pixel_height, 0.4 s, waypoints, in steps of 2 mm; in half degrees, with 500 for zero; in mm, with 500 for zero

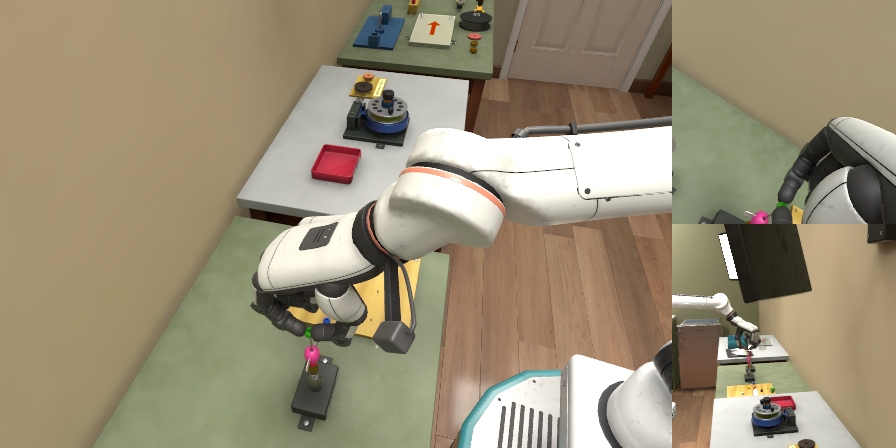R -41 482 292, 0 100 0, -94 0 35, 0, tips 24 51 155, 26 78 157, 9 63 91, -14 60 82, -31 58 74. Camera 1373, -1 70 71, 100 1 0

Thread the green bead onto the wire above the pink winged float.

R309342432500500500501t501504499i500497498m500499501r500499500l501500500
